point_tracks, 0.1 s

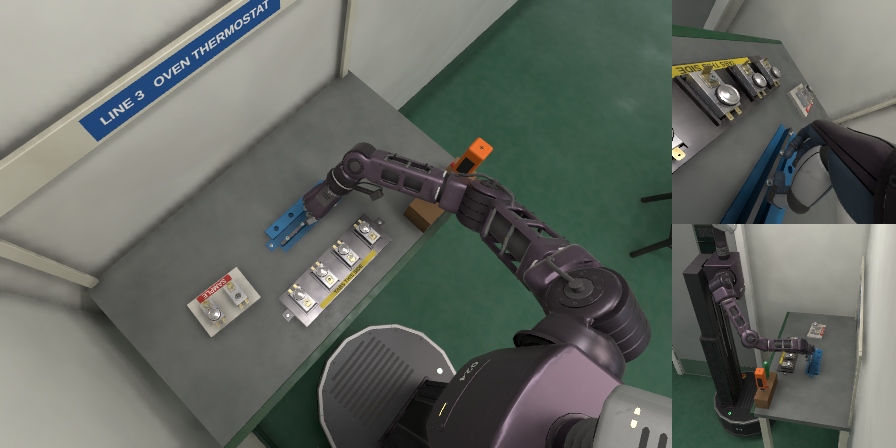R -45 -27 1015, -22 17 96, -69 67 -27, 10, tips 14 24 90, 14 56 91, 5 36 62, -8 33 56, -18 33 50. Base. Camera 1824, 6 -32 -95
0: (326.4, 200.8, 0.899)
1: (320.9, 207.6, 1.019)
2: (312.2, 215.8, 1.010)
3: (0.014, 0.024, 0.090)
4: (0.014, 0.056, 0.091)
5: (0.005, 0.036, 0.062)
6: (-0.008, 0.033, 0.056)
7: (-0.018, 0.033, 0.050)
base: (0.000, 0.000, 0.000)

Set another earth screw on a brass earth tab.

0: (322.9, 197.9, 0.911)
1: (317.7, 204.6, 1.031)
2: (309.1, 212.7, 1.023)
3: (0.015, 0.023, 0.090)
7: (-0.017, 0.033, 0.050)
